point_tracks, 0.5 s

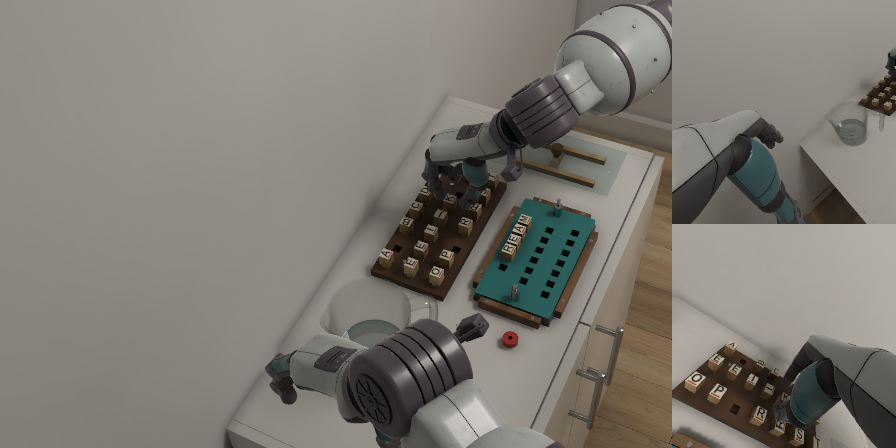R 194 -48 1563, 4 63 77, -87 -36 34, 11, tips 21 36 153, 23 81 155, 9 54 92. L 10 214 1054, 9 66 75, 76 44 -48, 119, tips 22 14 152, 30 -130 154, 6 -130 154. Camera 1242, -9 -65 -75
0: (456.9, 142.9, 1.471)
1: (460.9, 197.1, 1.558)
2: (443.8, 190.4, 1.569)
3: (0.021, 0.036, 0.153)
4: (0.023, 0.081, 0.155)
5: (0.009, 0.054, 0.092)
10: (334.3, 356.1, 0.964)
11: (392.8, 450.3, 1.021)
12: (297.4, 382.7, 1.087)
13: (0.022, 0.014, 0.152)
14: (0.030, -0.130, 0.154)
15: (0.006, -0.130, 0.154)

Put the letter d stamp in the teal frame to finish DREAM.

0: (429.4, 134.4, 1.522)
1: (433.9, 187.2, 1.609)
2: (417.1, 180.9, 1.619)
3: (0.021, 0.035, 0.153)
4: (0.023, 0.080, 0.155)
5: (0.008, 0.054, 0.093)
10: (334.6, 356.3, 0.964)
11: (393.2, 450.5, 1.021)
12: (297.7, 382.9, 1.087)
